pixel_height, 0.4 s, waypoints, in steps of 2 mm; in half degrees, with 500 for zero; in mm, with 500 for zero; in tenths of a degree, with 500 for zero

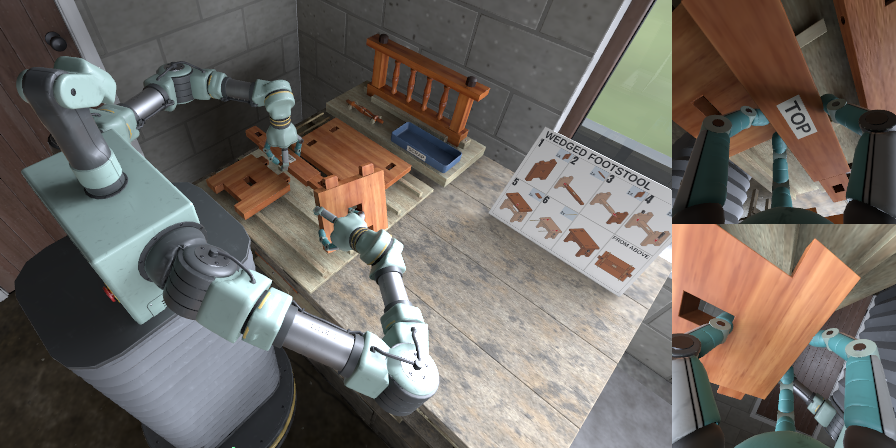R -1 821 673, -48 47 74, -85 -5 -52, 76, tips 0 -65 145, 27 24 145, -31 22 145. L -142 882 958, 0 100 0, 71 0 71, 49, tips 0 52 146, 18 -15 143, -15 -16 143. Base. Camera 1790, 2 78 63, 100 -2 0

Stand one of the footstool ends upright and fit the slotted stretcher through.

R352227479540474524485t500543494i497471493m503474494 L283161454500500500485t500462490i501522495m500526493 B500500500
